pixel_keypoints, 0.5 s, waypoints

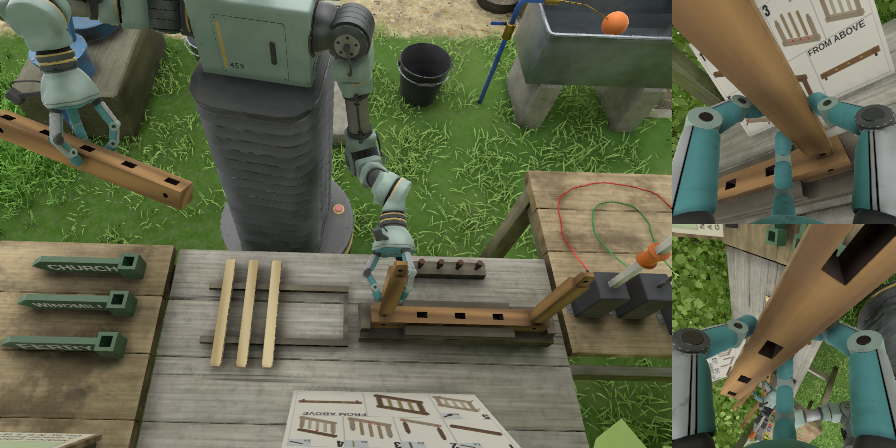R -459 -137 855, 9 86 50, 33 -50 80, 44, tips 0 -36 147, 23 14 145, -22 14 145. L 126 153 980, -2 96 -28, -100 -3 -3, 40, tips 0 34 147, 21 -13 145, -22 -14 145. Base. Camera 1849, 3 -51 -86

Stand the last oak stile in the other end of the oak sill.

R232293499247397506267382492t500518494i498489497m501488497 L555528512546608512567608512t500490497i502506499m502508498 B500500500
